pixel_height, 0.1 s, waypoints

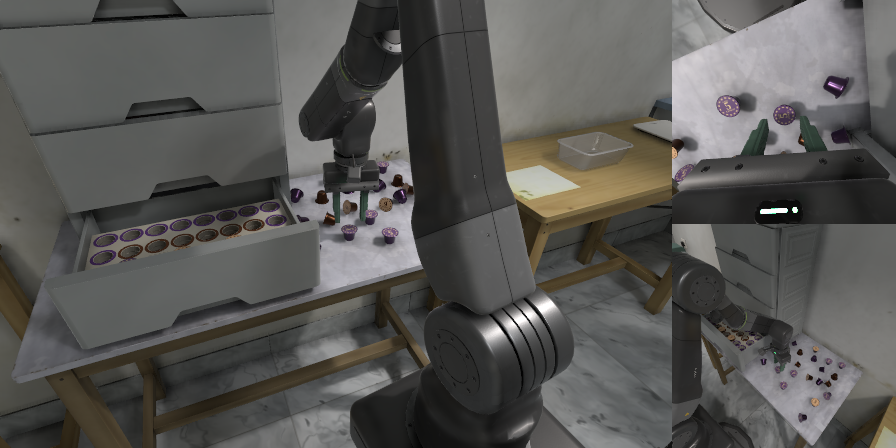R 26 473 719, 0 100 0, -99 0 -12, 45. Base. Camera 536, 0 57 82, 100 1 0

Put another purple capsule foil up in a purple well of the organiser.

R349220048500500499500 B500500500
